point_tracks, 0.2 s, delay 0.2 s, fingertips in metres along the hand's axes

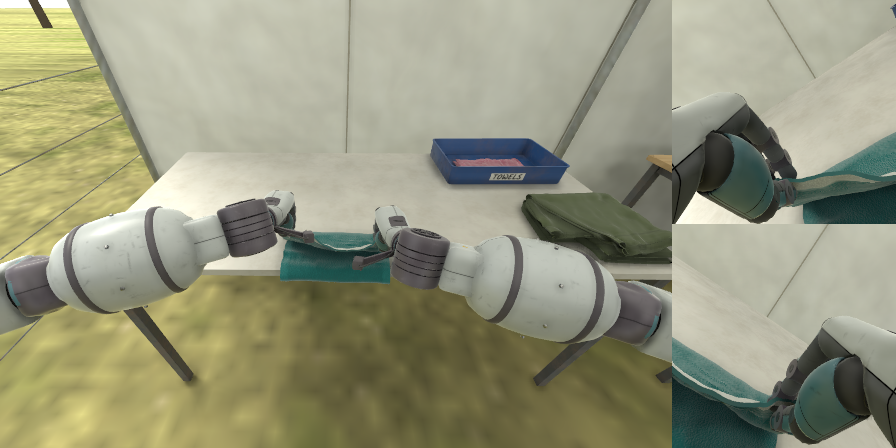R 117 44 698, 0 43 90, 0 -90 43, 0, tips 21 48 154, 32 63 155, 6 61 154. L -125 12 704, 0 49 87, 0 87 -49, 0, tips 22 -52 152, 30 -70 154, 6 -67 153. Base. Head 0 39. Camera 554, 0 -78 -63
0: (388.8, 220.0, 0.589)
1: (380.9, 243.9, 0.694)
2: (380.4, 236.7, 0.702)
3 thumb: (0.021, 0.048, 0.154)
4 index: (0.032, 0.063, 0.155)
5 middle: (0.006, 0.061, 0.154)
10: (278.3, 202.0, 0.599)
11: (286.3, 231.1, 0.699)
12: (287.1, 224.3, 0.708)
13 thumb: (0.022, -0.052, 0.152)
14 index: (0.030, -0.070, 0.154)
15 middle: (0.006, -0.067, 0.153)
base: (0.000, 0.000, 0.000)
head: (0.001, 0.681)

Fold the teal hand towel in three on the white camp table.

0: (388.9, 207.5, 0.590)
1: (380.9, 233.3, 0.695)
2: (380.4, 226.2, 0.703)
3 thumb: (0.025, 0.076, 0.143)
4 index: (0.028, 0.044, 0.147)
5 middle: (0.007, 0.054, 0.151)
10: (278.1, 198.3, 0.599)
11: (286.4, 226.6, 0.701)
12: (287.1, 219.8, 0.710)
13 thumb: (0.024, -0.071, 0.144)
14 index: (0.029, -0.055, 0.148)
15 middle: (0.006, -0.062, 0.151)
